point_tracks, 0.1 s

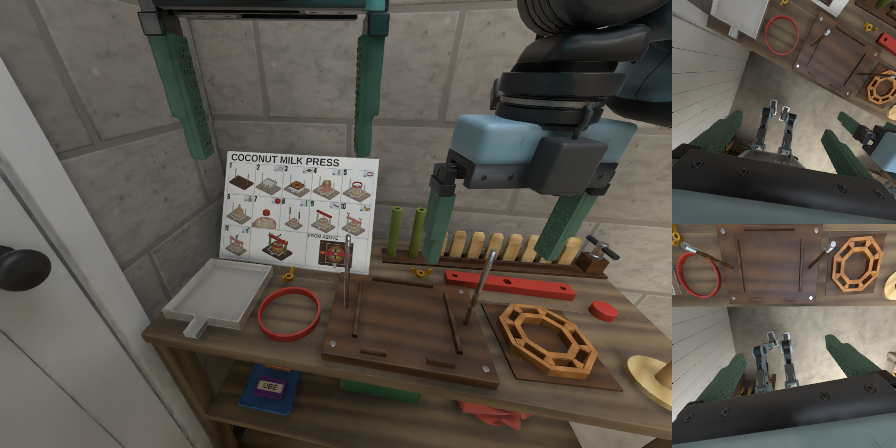R 156 23 257, -1 86 52, 100 -2 4, 110. L -40 -64 192, 0 86 52, 100 -3 4, 110. Base. Head -3 31. Camera 460, 0 -86 -52
0: (540.0, 118.7, 0.195)
1: (426.2, 247.8, 0.254)
2: (552.2, 244.8, 0.259)
10: (255.1, -104.7, 0.130)
11: (367.2, 137.2, 0.195)
12: (192.5, 139.4, 0.189)
base: (0.000, 0.000, 0.000)
head: (-0.051, 0.543)

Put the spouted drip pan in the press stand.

0: (539.6, 119.0, 0.196)
1: (426.3, 247.4, 0.255)
2: (551.7, 244.7, 0.261)
10: (256.8, -102.4, 0.131)
11: (367.5, 137.2, 0.196)
12: (193.9, 139.4, 0.190)
base: (0.022, -0.026, 0.018)
